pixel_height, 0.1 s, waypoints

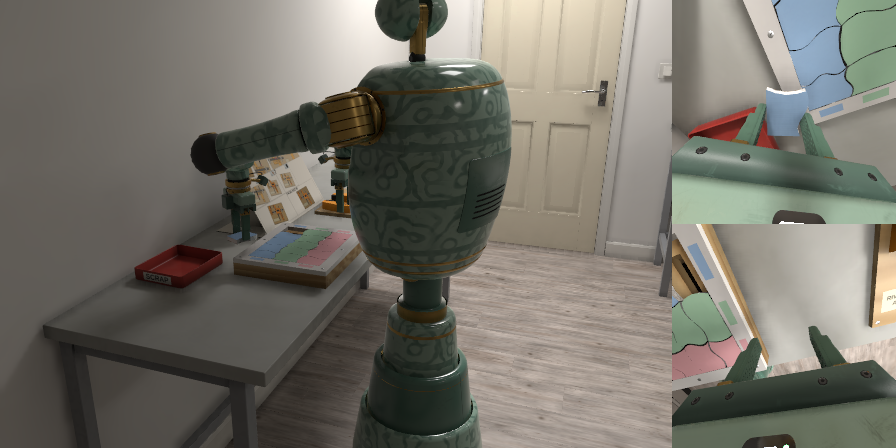R 22 602 1885, 0 100 1, 42 -1 91, 67. L -268 608 1665, 0 100 -1, 54 -1 -84, 49. Base. Camera 708, 0 33 94, 100 1 0

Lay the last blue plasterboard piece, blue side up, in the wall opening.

R345203107500498500500 L256226100501542500490 B500500500
